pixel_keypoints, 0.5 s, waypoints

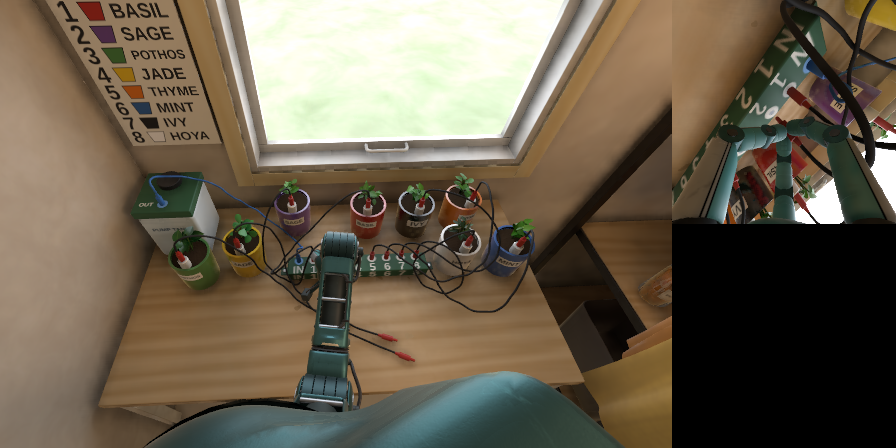R -18 84 858, -16 -14 98, -18 -97 -17, 2, tips 0 -5 145, 11 6 150, -9 5 150. Base. Head -40 52. Camera 795, 0 -62 -78

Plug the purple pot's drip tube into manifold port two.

R500573520494564519490540514t500500500i464481466m536480465 B500500500 E500500
